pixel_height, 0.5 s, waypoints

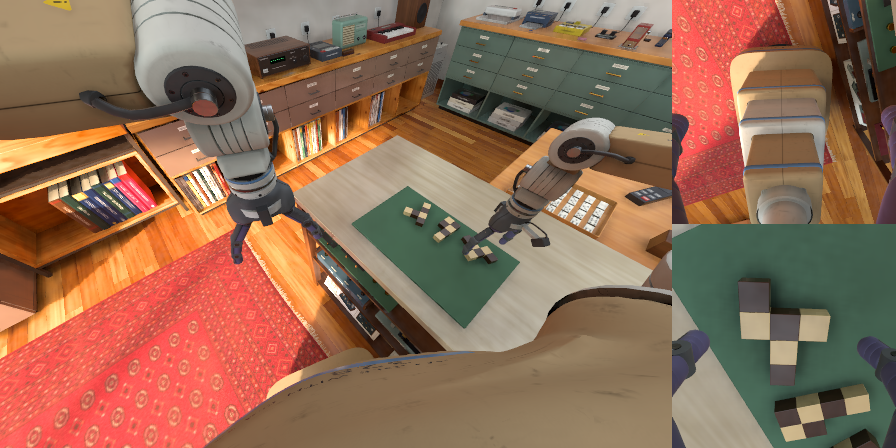R 403 523 329, 0 100 0, -96 0 -27, 101, tips 0 -59 146, 0 58 147. L -109 348 222, 0 100 0, 93 0 36, 126, tips 0 75 146, 0 -74 147. Base. Camera 582, -1 79 61, 100 1 0

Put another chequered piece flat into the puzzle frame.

R484245055500500500501t500500500i500501500 L278244234500500500500 B500500500
